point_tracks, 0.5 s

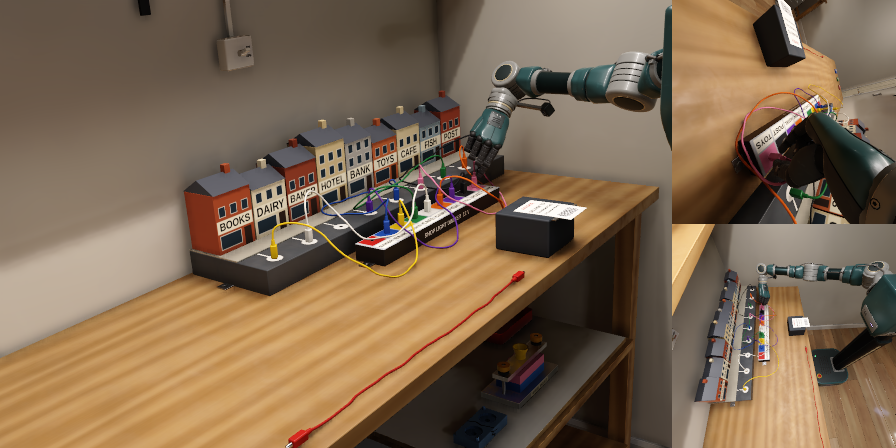R 330 -120 1761, -31 85 43, -25 36 -90, 3, tips 16 33 123, 17 59 124, 6 43 73, -10 40 65, -21 39 59. Base. Camera 550, -8 -94 -32
0: (500.4, 122.9, 1.709)
1: (479.6, 168.8, 1.771)
2: (478.8, 171.8, 1.750)
3: (0.016, 0.033, 0.123)
4: (0.017, 0.059, 0.124)
5: (0.006, 0.043, 0.073)
6: (-0.010, 0.040, 0.065)
7: (-0.021, 0.039, 0.059)
base: (0.000, 0.000, 0.000)

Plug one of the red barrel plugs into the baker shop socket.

0: (514.6, 108.0, 1.657)
1: (496.1, 151.4, 1.740)
2: (490.5, 155.9, 1.716)
3: (0.015, 0.027, 0.125)
4: (0.015, 0.066, 0.126)
5: (0.006, 0.044, 0.074)
6: (-0.010, 0.041, 0.066)
7: (-0.021, 0.038, 0.060)
